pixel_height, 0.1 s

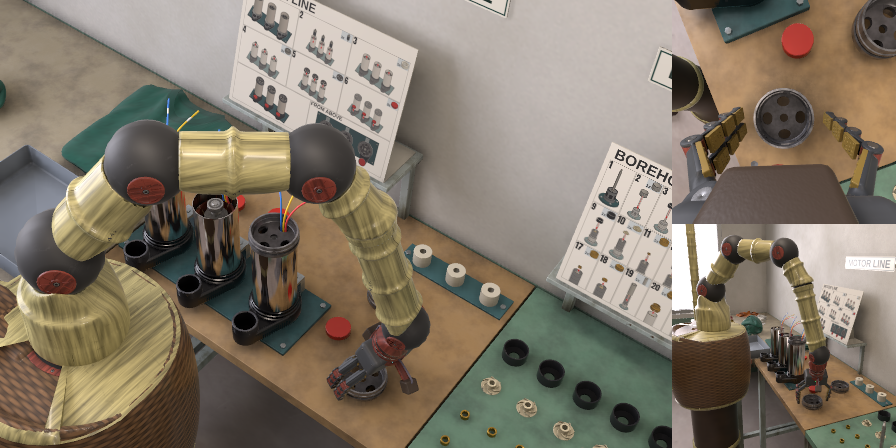R 110 1560 1050, -19 94 28, 83 1 56, 120. Base. Camera 1594, 3 73 68, 100 -4 0

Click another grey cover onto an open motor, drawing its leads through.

R363376022500500500500
